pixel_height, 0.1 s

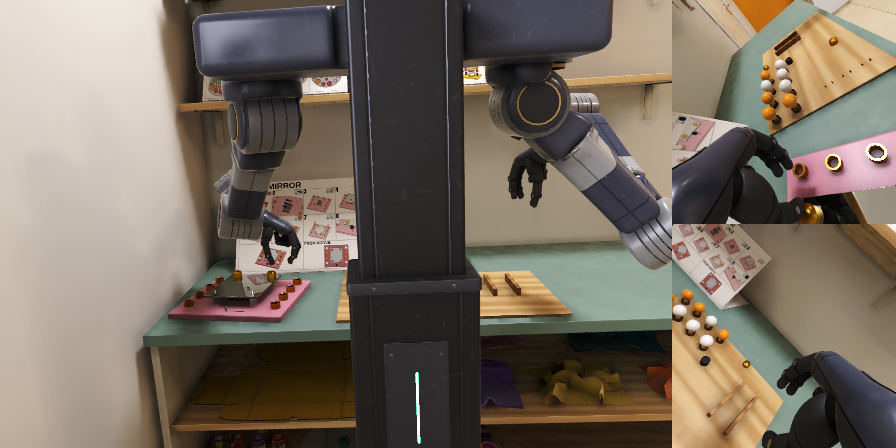R 420 206 1176, -3 99 14, -21 -14 97, 50, tips 15 14 124, 24 79 126, 6 79 125, -10 41 66, -22 39 60. L -171 369 1363, 0 100 0, -99 0 -12, 33, tips 18 -22 124, 24 -71 125, 6 -71 125, -10 -41 61, -21 -40 55. Base. Camera 460, -1 20 98, 100 6 0

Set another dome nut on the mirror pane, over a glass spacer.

R525196254500500500499t500500500i501500500r500500500l500500500 L298255097500493500501t498500500i500500500m500500500r500502503l501502503 B500500500
